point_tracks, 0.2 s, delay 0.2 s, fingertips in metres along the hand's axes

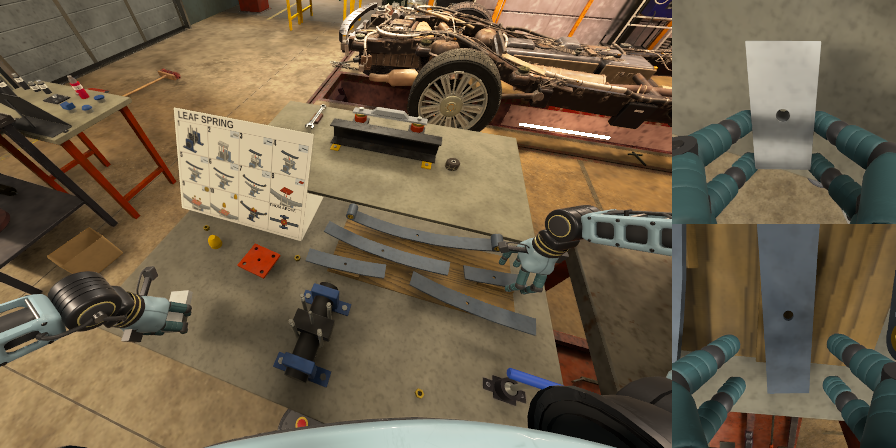R 471 136 670, 1 62 78, 20 -77 61, 63, tips 19 -40 131, 19 39 131, -19 39 131, -19 -39 131. L -372 224 578, 4 49 87, 100 -7 -1, 36, tips 19 25 130, 19 -27 131, -19 -27 131, -19 25 130. Base. Head -6 52. Camera 665, 0 -62 -79
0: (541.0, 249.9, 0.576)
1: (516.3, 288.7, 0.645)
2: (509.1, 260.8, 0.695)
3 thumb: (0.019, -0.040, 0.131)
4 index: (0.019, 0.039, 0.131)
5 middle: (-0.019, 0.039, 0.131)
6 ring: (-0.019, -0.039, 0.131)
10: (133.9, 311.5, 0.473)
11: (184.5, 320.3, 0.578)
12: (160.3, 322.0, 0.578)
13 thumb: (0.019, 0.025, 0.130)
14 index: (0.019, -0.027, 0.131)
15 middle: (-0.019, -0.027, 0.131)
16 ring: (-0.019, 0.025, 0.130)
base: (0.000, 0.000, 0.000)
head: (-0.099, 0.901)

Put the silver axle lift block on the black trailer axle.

0: (541.2, 250.0, 0.576)
1: (516.5, 288.8, 0.645)
2: (509.2, 260.8, 0.696)
4 index: (0.019, 0.040, 0.131)
5 middle: (-0.019, 0.040, 0.131)
6 ring: (-0.019, -0.040, 0.131)
10: (155.1, 297.2, 0.428)
11: (209.0, 316.8, 0.519)
12: (198.1, 306.0, 0.538)
13 thumb: (0.019, 0.000, 0.120)
14 index: (0.019, 0.012, 0.112)
15 middle: (-0.019, 0.012, 0.112)
16 ring: (-0.019, -0.011, 0.113)
head: (-0.101, 0.901)
